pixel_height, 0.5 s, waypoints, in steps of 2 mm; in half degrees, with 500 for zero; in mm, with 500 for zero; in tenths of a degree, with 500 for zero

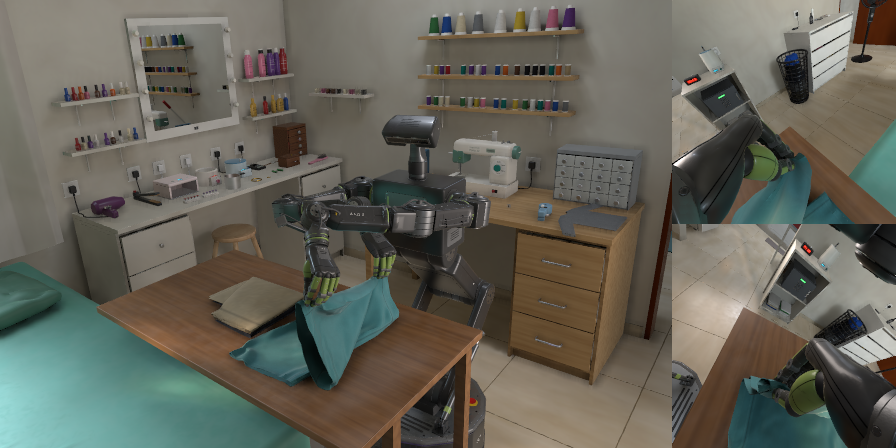R 117 707 1492, 0 100 0, 58 0 -81, 2, tips 14 29 124, 21 46 124, 2 47 125, -13 47 122, -27 49 109. L -98 616 1164, -31 92 -23, -50 5 87, 0, tips 14 -37 126, 21 -50 126, 5 -52 126, -13 -47 122, -28 -49 110. Base. Camera 1644, -2 34 94, 100 5 0

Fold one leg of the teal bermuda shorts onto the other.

R382272469500501500498t504528490i498486493m502493496r500500500l500500500 L305299514500501501500t501481494i499509496m500504498r500499500l500500500 B500500500
